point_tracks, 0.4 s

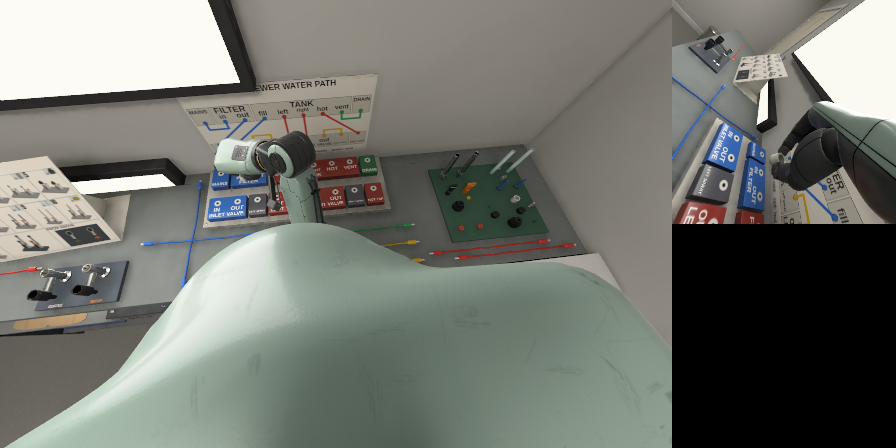R -258 -139 617, -24 1 97, -94 -24 -23, 5, tips 20 39 148, 21 72 150, 8 54 76, -14 52 67. Base. Camera 1641, 0 -41 -91
0: (232.3, 160.2, 0.500)
1: (246.0, 174.0, 0.619)
2: (236.7, 171.4, 0.614)
3: (0.020, 0.039, 0.148)
4: (0.021, 0.072, 0.150)
5: (0.008, 0.054, 0.076)
6: (-0.014, 0.052, 0.067)
base: (0.000, 0.000, 0.000)

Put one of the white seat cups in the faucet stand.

0: (176.7, 180.3, 0.492)
1: (196.2, 192.1, 0.609)
2: (187.7, 191.6, 0.602)
3: (0.021, 0.047, 0.146)
4: (0.022, 0.064, 0.148)
5: (0.008, 0.053, 0.077)
